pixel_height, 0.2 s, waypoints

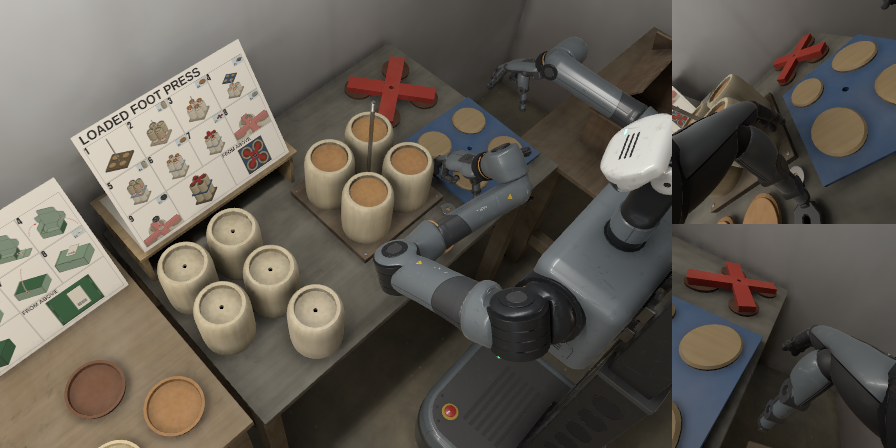R 477 1340 1274, -17 97 -16, -59 3 81, 96, tips 17 -13 122, 29 103 125, 6 107 124, -13 40 66. L 305 1313 955, -4 100 -1, 68 2 -73, 96, tips 17 13 122, 29 -106 123, 6 -107 125, -13 -40 67. Base. Camera 1399, 0 84 53, 100 0 0

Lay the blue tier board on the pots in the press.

R507093056500500500500t500500499i500504498m500500500r500500500 L454186063500493500500t500500500i500500501m500500500r500500499 B500500500
